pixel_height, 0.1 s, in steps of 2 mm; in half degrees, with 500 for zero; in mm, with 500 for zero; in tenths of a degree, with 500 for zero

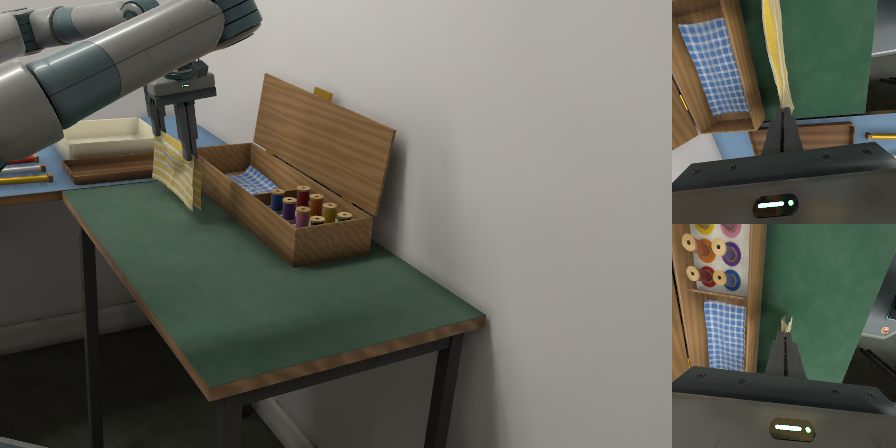R -271 471 1518, 12 99 6, -85 13 -52, 2. L -372 470 1683, 12 99 7, -84 14 -52, 2. Base. Camera 1382, 3 37 93, 100 -8 0

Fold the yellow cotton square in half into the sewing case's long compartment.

R189152456500500500501 L158128456500500500501 B500500500
